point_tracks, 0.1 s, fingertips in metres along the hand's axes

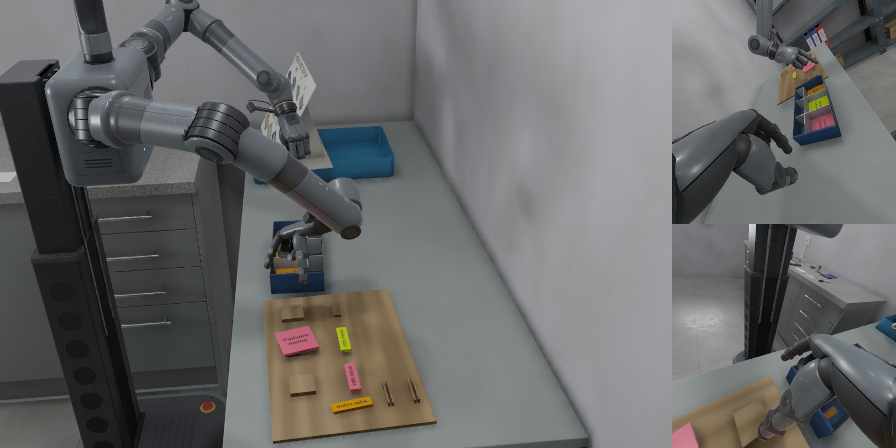R -110 103 1515, -20 96 19, -72 -28 63, 62, tips 17 -7 124, 28 100 125, 6 44 74, -13 40 67. L -119 -171 1881, 7 91 41, -46 -33 82, 10, tips 17 -28 124, 25 -65 125, 6 -44 75, -13 -40 67. Base. Camera 909, -3 -88 -47
0: (296.1, 217.4, 1.492)
1: (298.6, 274.5, 1.489)
2: (274.0, 262.8, 1.541)
3 thumb: (0.017, -0.007, 0.124)
4 index: (0.028, 0.100, 0.125)
5 middle: (0.006, 0.044, 0.074)
6 ring: (-0.013, 0.040, 0.067)
10: (288.5, 120.4, 1.832)
11: (290.5, 160.7, 1.893)
12: (294.8, 163.4, 1.868)
13 thumb: (0.017, -0.028, 0.124)
14 index: (0.025, -0.065, 0.125)
15 middle: (0.006, -0.044, 0.075)
16 ring: (-0.013, -0.040, 0.067)
base: (0.000, 0.000, 0.000)

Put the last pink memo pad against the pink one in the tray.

0: (294.7, 222.5, 1.479)
1: (302.4, 279.8, 1.471)
2: (271.6, 271.7, 1.510)
3 thumb: (0.016, -0.007, 0.124)
4 index: (0.028, 0.099, 0.125)
5 middle: (0.006, 0.044, 0.075)
10: (288.5, 120.4, 1.832)
11: (290.5, 160.7, 1.893)
12: (294.8, 163.5, 1.868)
14 index: (0.025, -0.064, 0.125)
15 middle: (0.006, -0.044, 0.076)
16 ring: (-0.013, -0.041, 0.067)
